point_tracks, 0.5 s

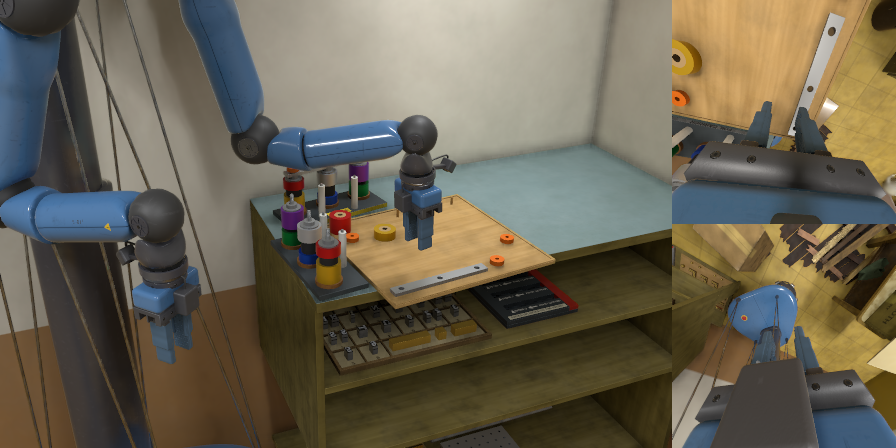R -245 187 1142, 1 89 46, -47 41 -78, 30. L 165 29 1509, 6 87 49, 50 40 -77, 35. Base. Camera 808, -1 -89 -46
0: (164.5, 278.4, 1.088)
1: (184.1, 337.3, 1.162)
2: (163.0, 355.0, 1.123)
10: (416.7, 183.8, 1.450)
11: (425.4, 243.0, 1.488)
12: (409.3, 231.8, 1.530)
base: (0.000, 0.000, 0.000)

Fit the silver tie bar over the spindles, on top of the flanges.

0: (164.5, 278.4, 1.088)
1: (184.0, 337.3, 1.162)
2: (162.9, 355.0, 1.123)
10: (442.7, 207.2, 1.451)
11: (447.6, 267.0, 1.485)
12: (432.6, 254.7, 1.529)
